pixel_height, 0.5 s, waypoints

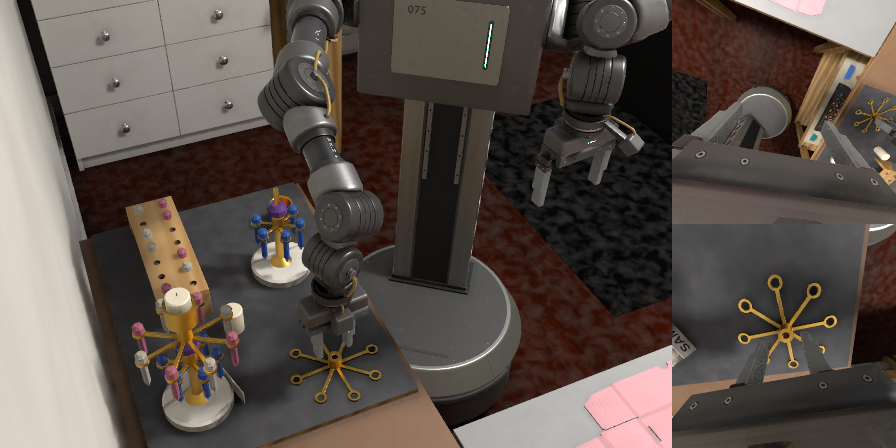R -8 1044 843, 0 100 0, 89 0 46, 46. L 381 804 981, 0 100 0, -88 0 -47, 110. Base. Camera 1116, 0 67 74, 100 0 0

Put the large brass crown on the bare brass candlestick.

R333356035 L566185312 B500500500
